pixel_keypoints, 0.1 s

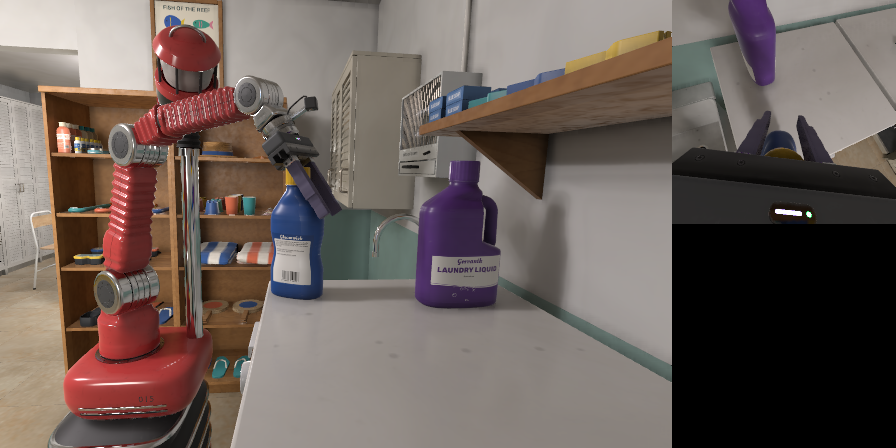R -15 -29 721, 52 85 -10, -38 12 -92, 49. Camera 1360, 3 -99 -14

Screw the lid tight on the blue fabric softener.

R462422506500492478483496495
